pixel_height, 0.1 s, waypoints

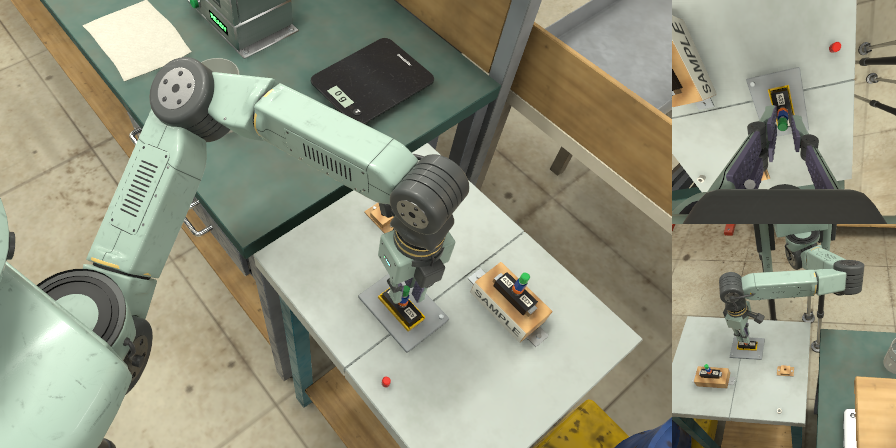R 111 801 386, 0 100 0, -90 0 -43, 19. Base. Camera 884, 1 85 53, 100 -1 0

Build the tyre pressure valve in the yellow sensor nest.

R405288083500502500488 B500500500
